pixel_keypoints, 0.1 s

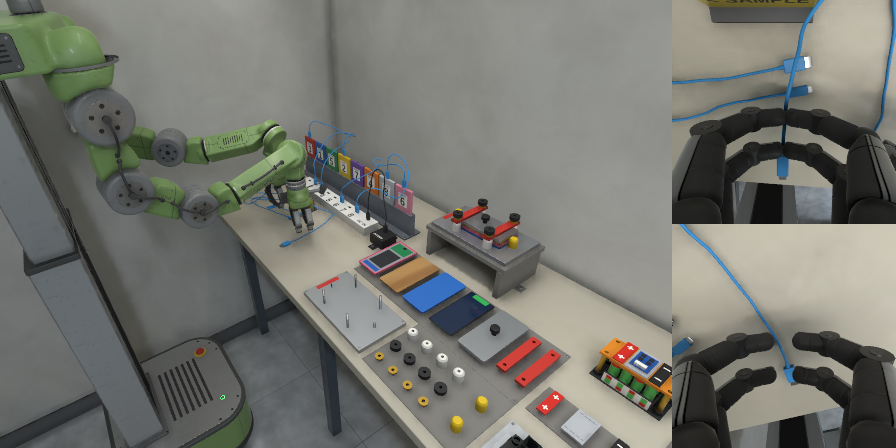R -107 11 1310, 8 83 55, 29 51 -81, 15, tips 19 -15 130, 18 15 131, -18 15 130, -18 -15 130. L -188 -67 1413, 6 84 54, 63 39 -67, 0, tips 18 7 131, 18 -6 131, -18 -8 131, -18 7 131. Base. Camera 1557, -5 -84 -54

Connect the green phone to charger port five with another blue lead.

R453456492459499497463508493t500500500i500500500m500500500r500500500 L440423499447471499443468499t500493496i500513492m500514491r500486491 B500500500
